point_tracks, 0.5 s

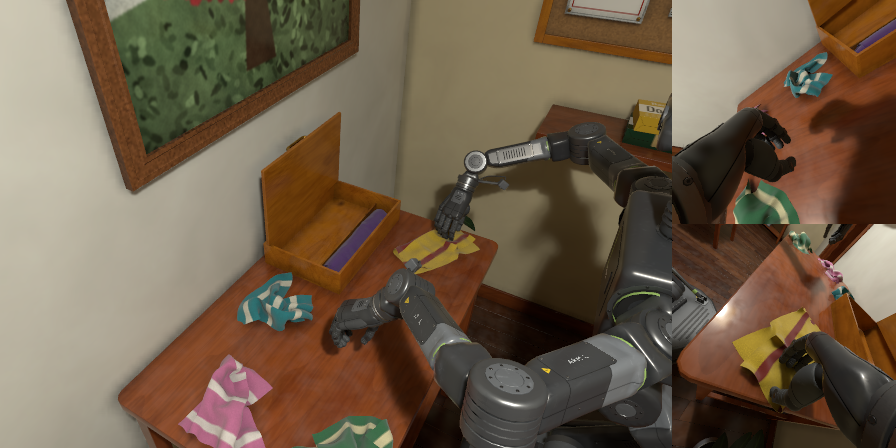R 368 26 1526, -1 79 62, -62 48 -62, 40, tips 15 19 124, 21 74 126, 4 74 125, -12 74 122, -28 76 109. L 44 243 1063, -1 78 62, 92 25 -30, 21, tips 15 -29 124, 21 -65 125, 4 -65 125, -13 -65 121, -27 -67 110. Camera 982, 0 -78 -62
0: (459.6, 199.7, 1.452)
1: (457.7, 226.6, 1.545)
2: (448.7, 236.1, 1.507)
3: (0.015, 0.019, 0.124)
4: (0.021, 0.074, 0.126)
5: (0.004, 0.074, 0.125)
6: (-0.012, 0.074, 0.122)
7: (-0.028, 0.076, 0.109)
10: (357.1, 297.0, 0.989)
11: (364.1, 338.2, 1.057)
12: (346.4, 332.2, 1.070)
13: (0.015, -0.029, 0.124)
14: (0.021, -0.065, 0.125)
15: (0.004, -0.065, 0.125)
16: (-0.013, -0.065, 0.121)
17: (-0.027, -0.067, 0.110)

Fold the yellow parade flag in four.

0: (462.7, 188.3, 1.429)
1: (461.6, 216.7, 1.519)
2: (450.8, 225.2, 1.486)
3: (0.015, 0.020, 0.125)
6: (-0.012, 0.074, 0.121)
10: (367.1, 284.4, 1.014)
11: (376.6, 327.2, 1.079)
12: (352.9, 318.1, 1.099)
13: (0.015, -0.021, 0.124)
14: (0.021, -0.073, 0.125)
15: (0.004, -0.073, 0.125)
16: (-0.013, -0.074, 0.121)
17: (-0.027, -0.075, 0.110)
